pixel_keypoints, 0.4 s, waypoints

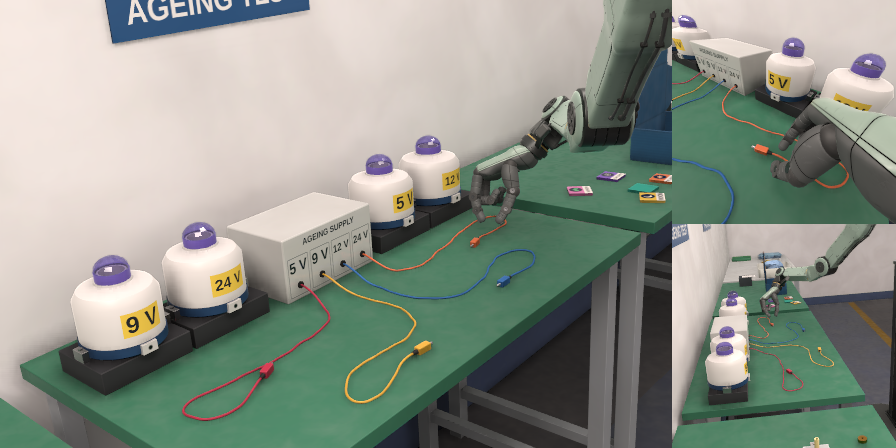R 333 -18 1728, -15 98 -9, -88 -9 47, 10, tips 20 33 148, 21 73 149, 8 52 89, -13 48 79. Base. Camera 1446, -8 -94 -34

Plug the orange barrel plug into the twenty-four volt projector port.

R659407501659489500643486502t500500500i499506501m500500502r500499501 B500500500
